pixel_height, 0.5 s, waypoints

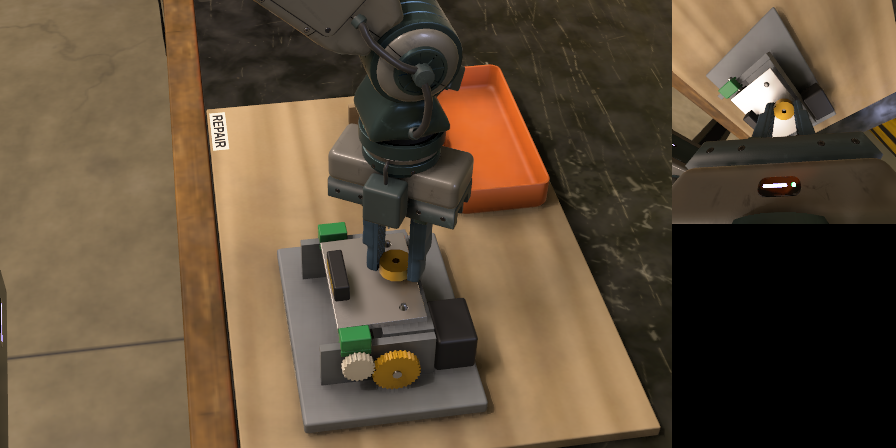R 50 680 701, 0 100 0, 92 0 -39, 27. Base. Camera 784, 0 67 74, 100 0 0

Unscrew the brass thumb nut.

R395258104500371500473 B500500500
